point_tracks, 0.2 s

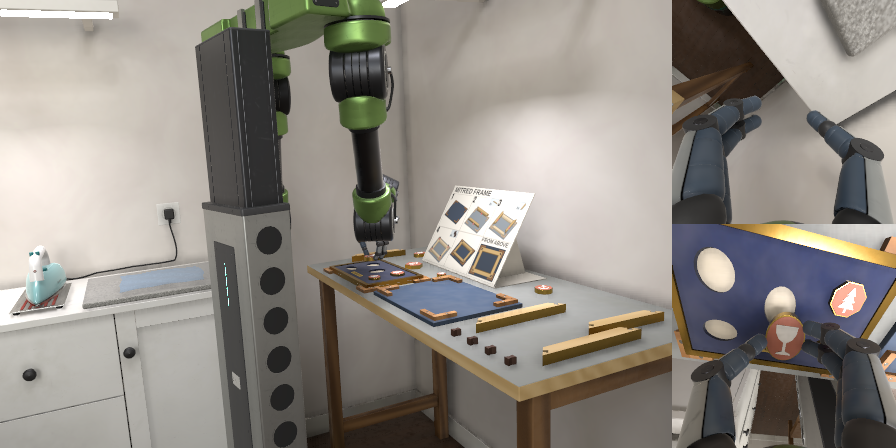R 120 99 1740, 6 99 15, 63 8 -77, 38, tips 0 -27 145, 12 28 147, -12 26 146. L -335 61 2004, 6 99 15, -92 0 38, 50, tips 0 34 145, 12 -33 147, -12 -33 147. Base. Camera 1292, -6 -99 -15
0: (369.7, 217.2, 1.722)
1: (365.5, 251.9, 1.762)
2: (377.4, 254.1, 1.718)
3: (0.000, -0.027, 0.145)
4: (0.012, 0.028, 0.147)
5: (-0.012, 0.026, 0.146)
10: (244.4, 207.8, 1.985)
11: (239.3, 238.8, 2.017)
12: (255.1, 239.1, 1.990)
13: (0.000, 0.034, 0.145)
14: (0.012, -0.033, 0.147)
15: (-0.012, -0.033, 0.147)
base: (0.000, 0.000, 0.000)

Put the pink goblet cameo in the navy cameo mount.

0: (368.6, 217.1, 1.725)
1: (366.3, 252.0, 1.760)
2: (374.9, 253.7, 1.727)
3: (0.000, -0.014, 0.141)
4: (0.012, 0.016, 0.144)
5: (-0.012, 0.016, 0.144)
10: (244.5, 207.7, 1.985)
11: (239.3, 238.8, 2.017)
12: (255.2, 239.1, 1.990)
13: (0.000, 0.035, 0.145)
14: (0.012, -0.032, 0.147)
15: (-0.012, -0.032, 0.147)
